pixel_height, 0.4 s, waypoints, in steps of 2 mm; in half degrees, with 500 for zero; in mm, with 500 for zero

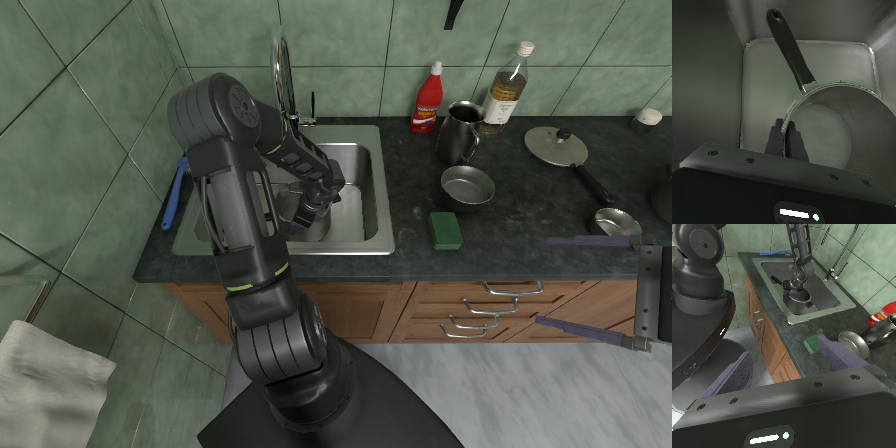R 327 430 203, -59 66 47, 27 -39 88, 110. L -127 753 526, -42 90 8, 23 2 97, 7. Camera 1505, 0 81 58, 100 0 0

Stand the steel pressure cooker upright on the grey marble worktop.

R552281537500500500500 L295216402502509501494
